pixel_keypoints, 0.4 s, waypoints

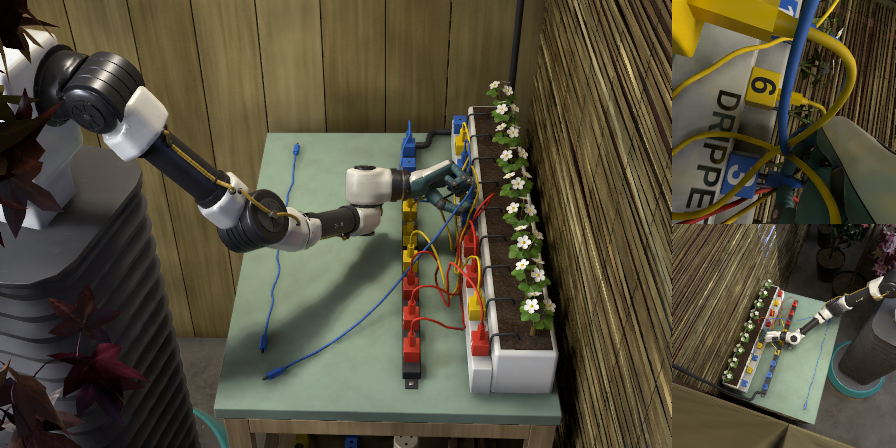R 274 -39 1751, 82 53 -22, 57 -71 41, 1, tips 15 35 106, 19 55 108, 7 46 62, -10 44 56, -22 42 51. Base. Camera 1242, -4 -76 -65

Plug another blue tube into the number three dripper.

R586422502634474502638466501t505523485i505478484m500500500r500500500l500500499 B500500500
